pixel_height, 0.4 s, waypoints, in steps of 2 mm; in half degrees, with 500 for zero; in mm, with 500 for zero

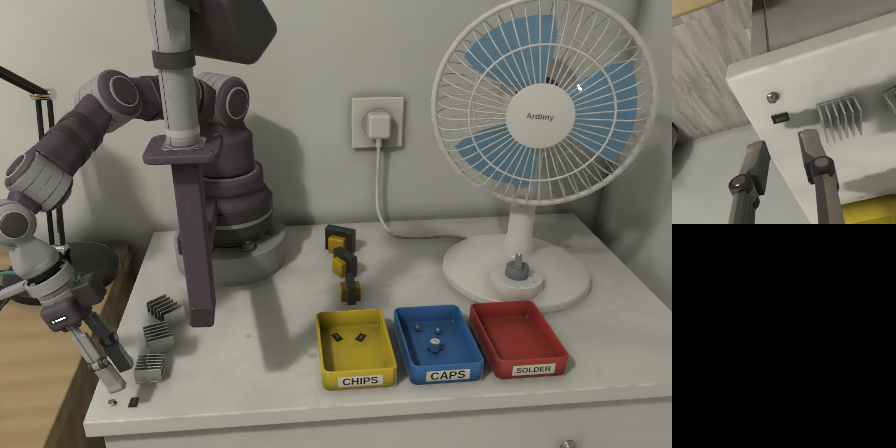R -238 433 532, 38 93 2, -6 0 100, 23. Camera 1263, 0 44 90, 100 0 0

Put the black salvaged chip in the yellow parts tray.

R120375409500500500500
